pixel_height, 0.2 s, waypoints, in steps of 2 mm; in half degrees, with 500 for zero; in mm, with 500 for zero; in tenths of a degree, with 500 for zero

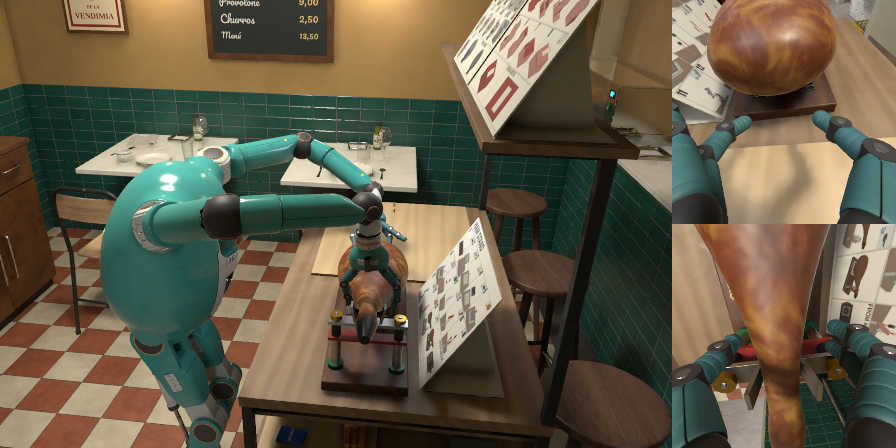R 93 702 1087, 9 100 1, 99 -9 -13, 88, tips 0 -53 145, 12 52 146, -12 52 147. L 119 779 1504, -6 43 -90, -97 19 15, 93, tips 0 38 143, 12 -103 129, -12 -42 147. Base. Camera 1767, 1 42 91, 100 -1 0

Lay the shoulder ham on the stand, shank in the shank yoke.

R367283553500500500499t500500500i500500500m500500500 L369241501500500500501i500497497m500501501 B500500500
